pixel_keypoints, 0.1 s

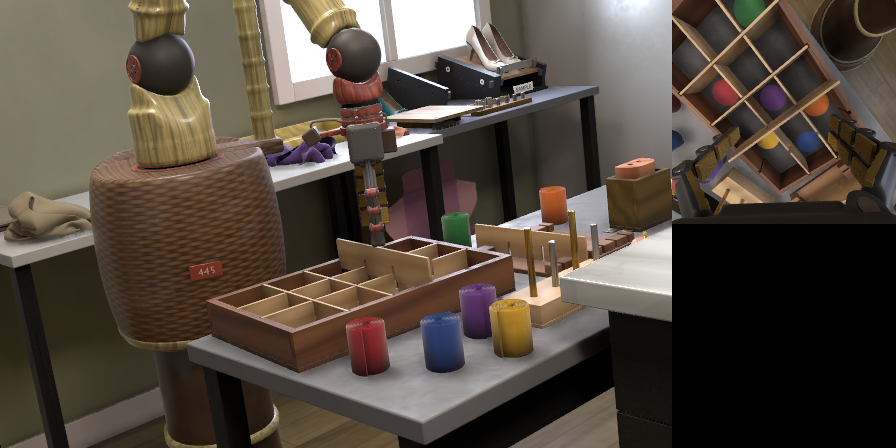R 64 17 1599, 14 97 22, 1 -23 97, 131. Camera 498, -14 -96 -23

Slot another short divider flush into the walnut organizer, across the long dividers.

R532400498552530497533497499
